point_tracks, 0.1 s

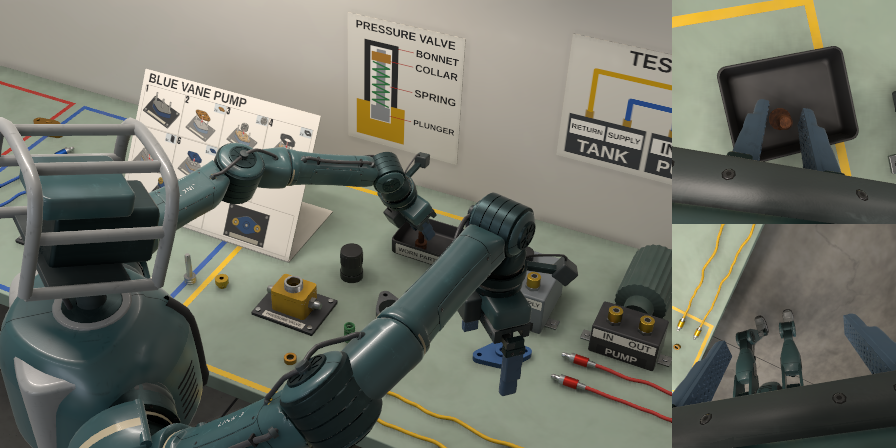R 196 165 1351, 1 79 61, 29 58 -76, 110. L 174 10 2119, 39 50 77, 61 49 -62, 30. Base. Camera 1363, -1 -79 -61
0: (495.0, 281.0, 1.277)
1: (467.9, 318.7, 1.400)
2: (508.7, 387.4, 1.301)
10: (401.2, 196.5, 2.027)
11: (429.7, 233.9, 2.104)
12: (413.2, 221.7, 2.135)
base: (0.000, 0.000, 0.000)

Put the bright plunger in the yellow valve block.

0: (495.1, 281.1, 1.277)
1: (468.0, 318.8, 1.400)
2: (508.7, 387.4, 1.301)
10: (401.3, 195.0, 2.024)
11: (429.8, 232.5, 2.101)
12: (413.3, 220.3, 2.133)
